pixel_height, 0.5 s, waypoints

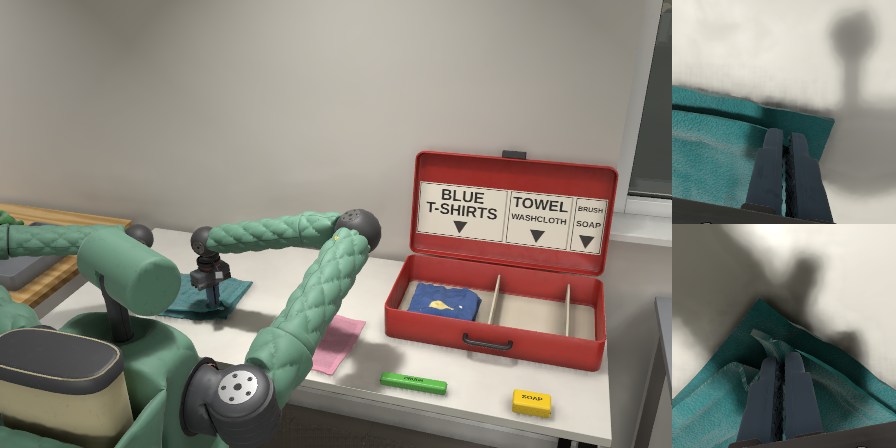R -397 1096 1696, 0 100 0, -74 0 -67, 4. L -602 1096 1723, 0 100 0, -96 0 27, 5. Base. Camera 1146, -1 44 90, 100 3 0

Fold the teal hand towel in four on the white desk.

R213307035500501500496 L147304034500500500501 B500500500
